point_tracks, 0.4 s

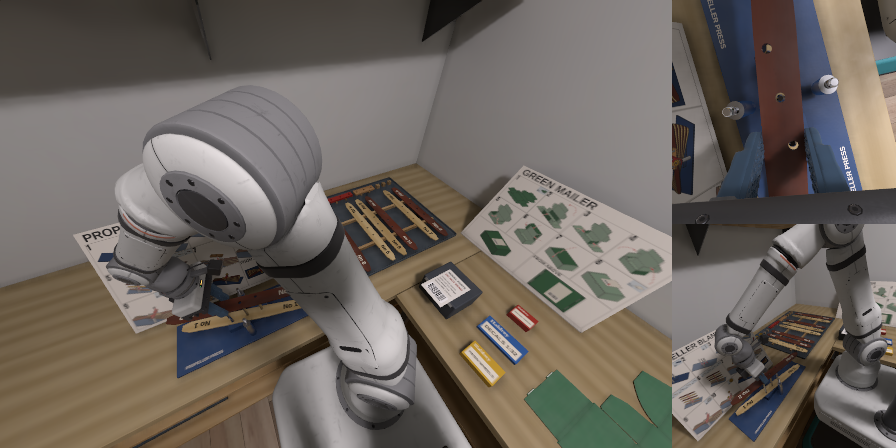R -285 203 562, 27 62 74, 28 69 -67, 33. Base. Camera 660, 0 -70 -71
0: (185.0, 284.1, 0.474)
1: (222.2, 294.4, 0.580)
2: (220.8, 314.0, 0.545)
base: (0.000, 0.000, 0.000)

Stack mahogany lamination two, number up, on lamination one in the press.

0: (187.2, 286.4, 0.481)
1: (223.2, 302.0, 0.576)
2: (222.7, 309.3, 0.563)
